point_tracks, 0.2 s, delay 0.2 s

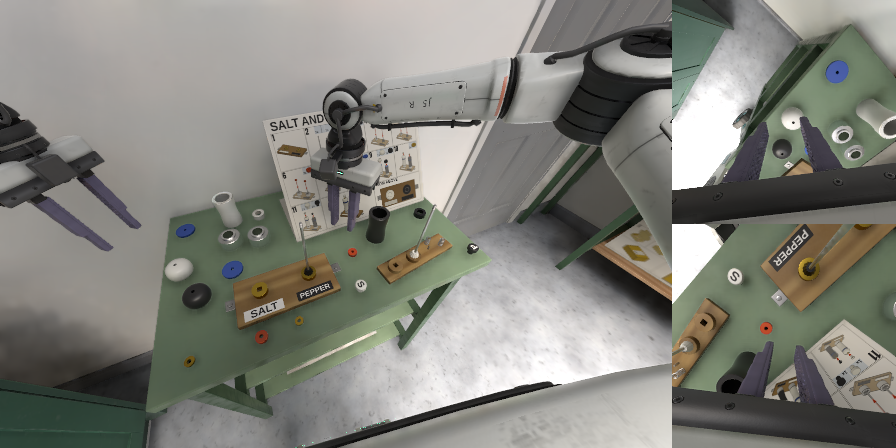R 17 -5 534, 0 69 72, -88 -34 33, 32. L -423 18 435, 16 72 67, 33 -68 65, 48. Base. Camera 468, 0 -69 -72
0: (343.4, 178.9, 0.447)
1: (351.9, 224.5, 0.526)
2: (332.5, 217.1, 0.543)
10: (54.6, 179.6, 0.354)
11: (132.9, 220.4, 0.457)
12: (99.1, 245.4, 0.412)
base: (0.000, 0.000, 0.000)

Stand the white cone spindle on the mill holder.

0: (381.0, 190.6, 0.420)
1: (384.2, 236.5, 0.499)
2: (362.2, 229.2, 0.514)
10: (54.7, 179.6, 0.354)
11: (133.0, 220.4, 0.457)
12: (99.2, 245.3, 0.412)
